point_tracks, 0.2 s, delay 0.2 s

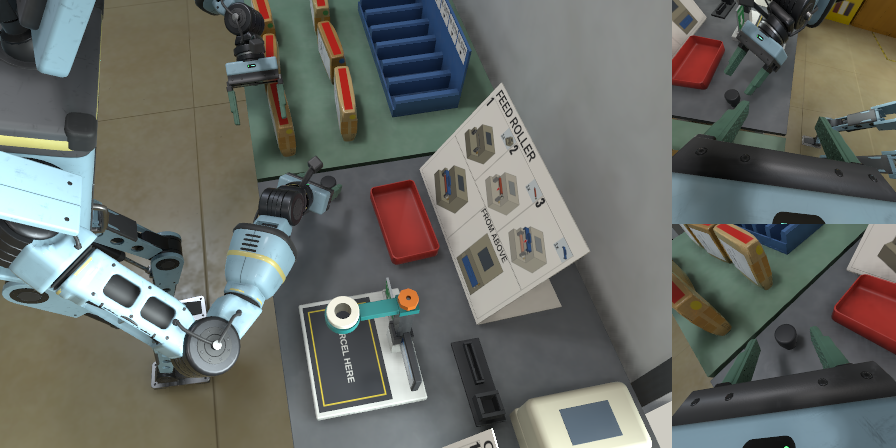R -33 -94 1269, 36 -29 89, 90 37 -24, 71. L -169 -241 1237, 15 99 8, -98 16 -7, 93. Base. Camera 1875, -1 -52 -85
0: (299.1, 194.8, 1.162)
1: (303.4, 175.0, 1.279)
2: (338.5, 189.1, 1.258)
10: (250.3, 61.2, 1.228)
11: (234.0, 119.0, 1.233)
12: (284.3, 111.6, 1.241)
base: (0.000, 0.000, 0.000)

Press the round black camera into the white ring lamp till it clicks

0: (306.9, 192.7, 1.205)
1: (312.6, 175.0, 1.321)
2: (341.9, 186.3, 1.302)
10: (250.5, 61.2, 1.228)
11: (234.1, 119.0, 1.234)
12: (284.4, 111.6, 1.241)
